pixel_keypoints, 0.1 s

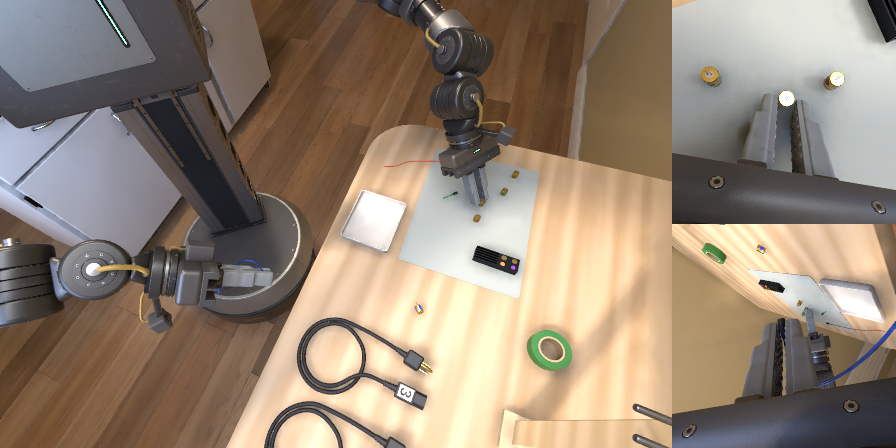R -111 80 521, 88 11 46, -42 -23 88, 5. L 302 -59 723, 37 83 41, -85 48 -21, 13. Camera 636, -8 -50 -86

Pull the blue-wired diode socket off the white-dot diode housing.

R341571500429581504425574496 L628379500633465499648450502
